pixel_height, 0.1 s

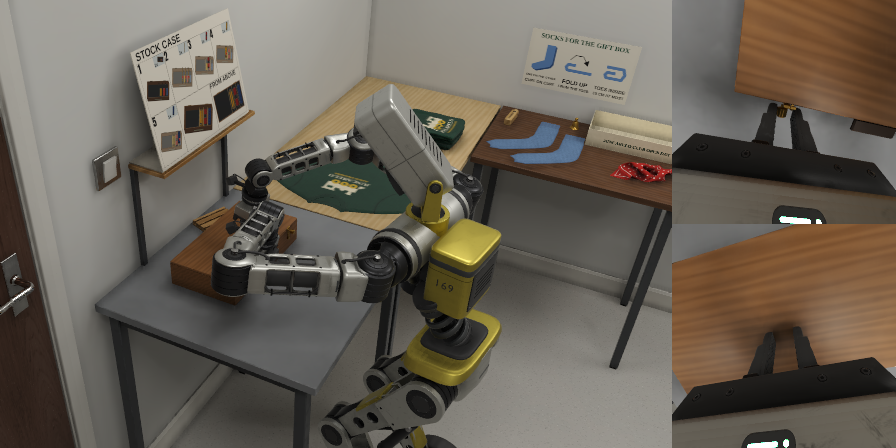R -189 1108 1617, -19 98 8, 42 0 91, 26. L -154 1133 1457, -21 97 8, 40 1 91, 20. Base. Camera 1199, 3 55 84, 100 -6 0

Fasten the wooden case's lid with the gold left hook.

R245236079500500499500 L251275066501501499508 B500500500
